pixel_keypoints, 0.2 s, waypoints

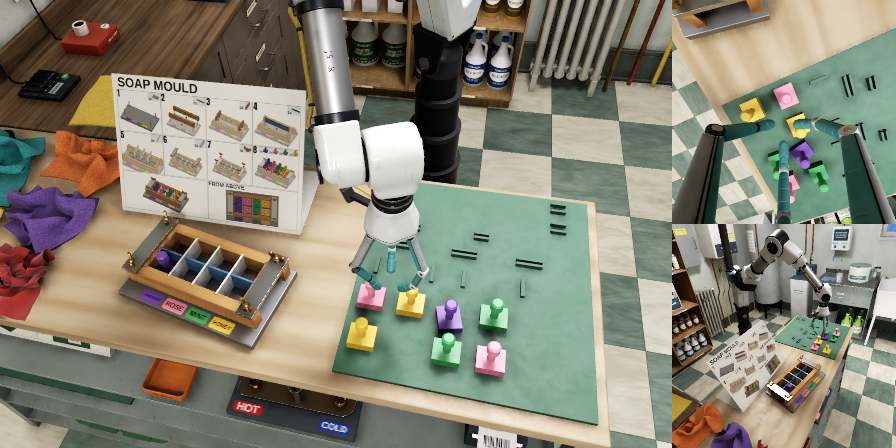R 93 96 952, 6 64 76, 92 -34 21, 32, tips 0 -22 199, 20 11 199, -19 11 199. Base. Camera 914, -6 -64 -76

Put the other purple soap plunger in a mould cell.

R603528486583603486611582489t500500500i500500500m500499500 B500500500
